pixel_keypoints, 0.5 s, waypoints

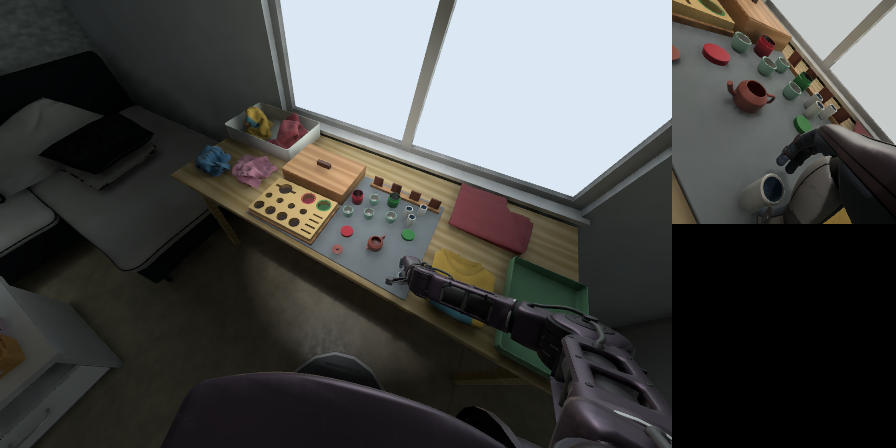R 223 166 745, 0 59 81, 20 -79 57, 44, tips 13 11 104, 20 68 105, 5 67 105, -8 34 56, -18 33 50. Base. Head 12 54. Camera 1515, 0 -59 -81

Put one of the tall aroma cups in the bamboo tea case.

R573552520564591515565561521t500500500i500500500m500500500r500500499l500500500
